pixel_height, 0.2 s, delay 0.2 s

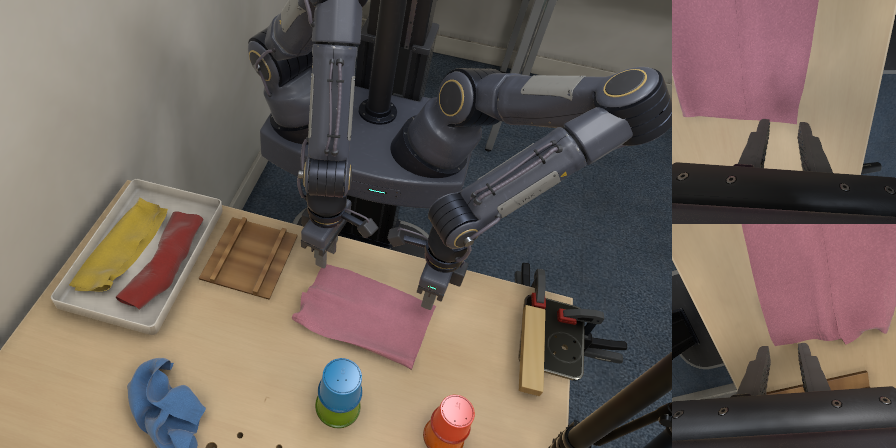R 34 928 703, 3 100 2, -47 3 -88, 30. L 233 929 616, 1 100 2, 39 -2 92, 30. Base. Camera 988, 4 76 64, 100 -6 0

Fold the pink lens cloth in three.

R326253056498489504500 L431293056497500501500 B500500500
